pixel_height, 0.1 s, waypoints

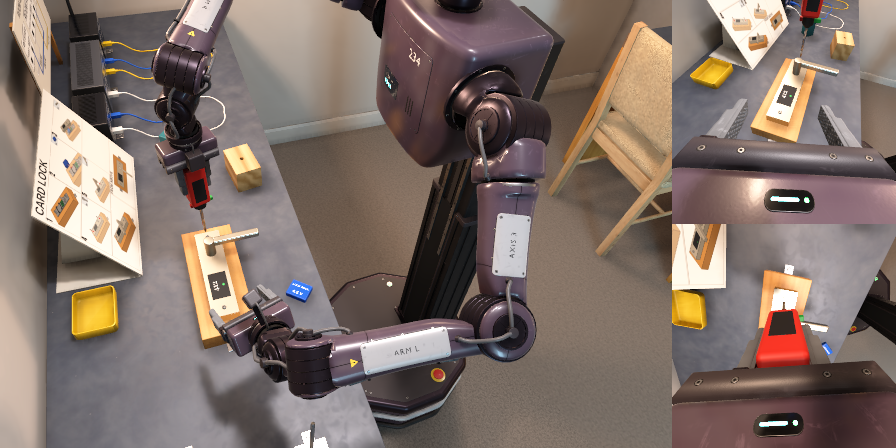R -254 809 777, 0 100 0, 82 0 57, 42. L -136 860 518, -50 47 73, 83 -1 56, 89. Base. Camera 1066, 4 77 64, 100 -5 0

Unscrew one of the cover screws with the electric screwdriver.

R194178280500501500490 L239303206500499500501 B501500500
